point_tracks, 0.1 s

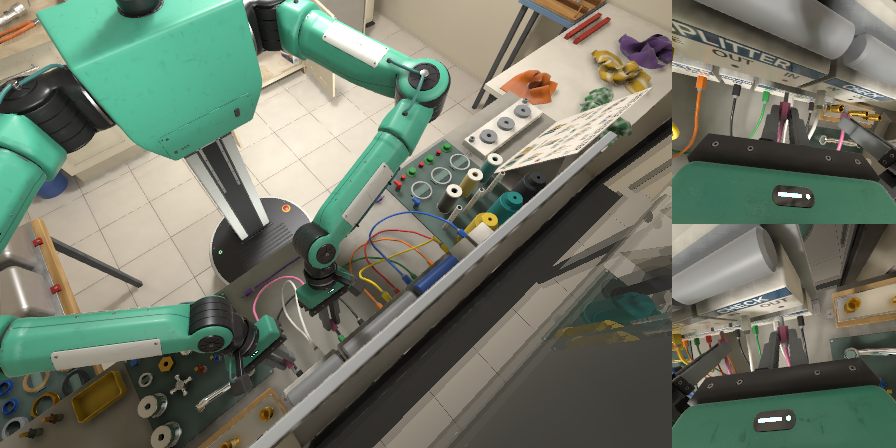R -107 290 651, 50 58 64, -75 66 -2, 15. L -10 218 688, 14 86 49, -75 42 -52, 15. Base. Camera 923, 0 -45 -89
0: (246.5, 339.7, 0.574)
1: (291.1, 353.3, 0.652)
2: (278.9, 364.2, 0.651)
10: (322.0, 279.0, 0.629)
11: (324.5, 324.4, 0.679)
12: (336.2, 315.5, 0.697)
base: (0.000, 0.000, 0.000)

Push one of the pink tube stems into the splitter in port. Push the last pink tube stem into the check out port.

0: (245.8, 341.5, 0.571)
1: (288.1, 357.3, 0.648)
2: (281.0, 363.7, 0.648)
10: (324.8, 279.7, 0.627)
11: (329.3, 323.2, 0.681)
12: (336.1, 318.1, 0.692)
